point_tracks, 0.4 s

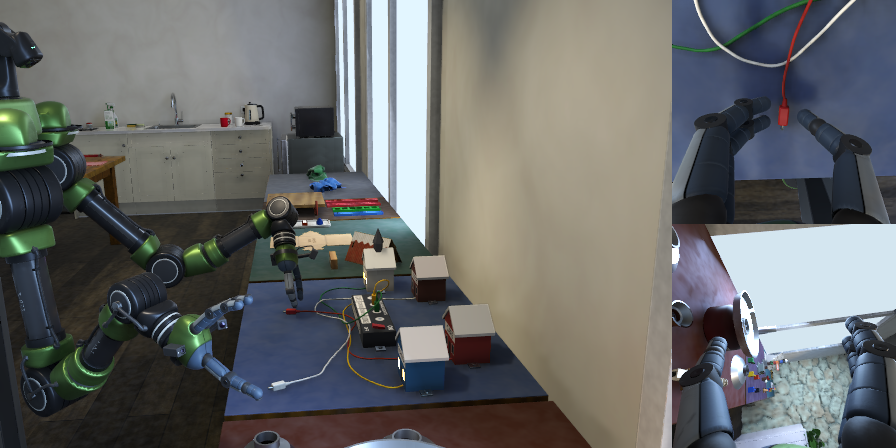R -138 190 938, 86 -2 -51, -13 -98 -18, 126, tips 0 -75 146, 12 74 147, -12 74 147. L -111 201 1652, 17 96 23, -4 24 -97, 29, tips 0 24 146, 12 -23 147, -12 -22 147. Camera 622, -2 -97 -23
0: (188.1, 340.5, 1.000)
1: (252.6, 390.8, 0.951)
2: (238.3, 301.4, 0.926)
3: (0.000, -0.075, 0.146)
4: (0.012, 0.074, 0.147)
5: (-0.012, 0.074, 0.147)
10: (285.6, 255.3, 1.625)
11: (293.0, 300.5, 1.629)
12: (294.9, 294.2, 1.676)
13: (0.000, 0.024, 0.146)
14: (0.012, -0.023, 0.147)
15: (-0.012, -0.022, 0.147)

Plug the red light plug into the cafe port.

0: (188.2, 340.5, 1.000)
1: (252.7, 390.8, 0.951)
2: (238.4, 301.4, 0.926)
10: (291.1, 264.5, 1.630)
11: (292.1, 309.4, 1.639)
12: (293.5, 304.1, 1.677)
13: (0.000, 0.018, 0.146)
14: (0.012, -0.018, 0.147)
15: (-0.012, -0.017, 0.147)
